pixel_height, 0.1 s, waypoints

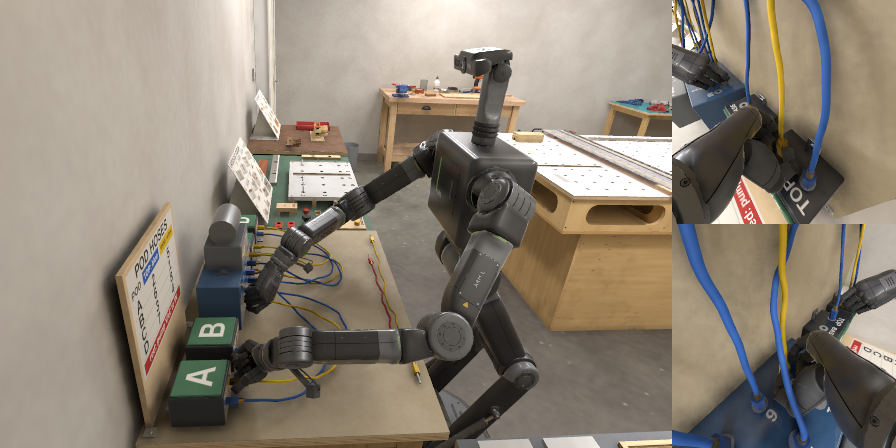R -224 745 1022, -83 55 8, 14 35 -93, 3, tips 21 35 105, 19 60 108, 7 45 63, -10 42 56, -22 41 51. L -201 747 718, -81 54 -22, 1 -35 -94, 1, tips 25 -36 103, 19 -59 107, 7 -45 63, -10 -43 56, -22 -42 51. Base. Camera 784, 2 43 90, 100 -5 0

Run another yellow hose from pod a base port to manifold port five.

R243300039500501501497t500499500i500499500m500500500r500499500l500500501 L227382039500499501499t499500500i500501500m500499499r500500500l500500500 B500500500
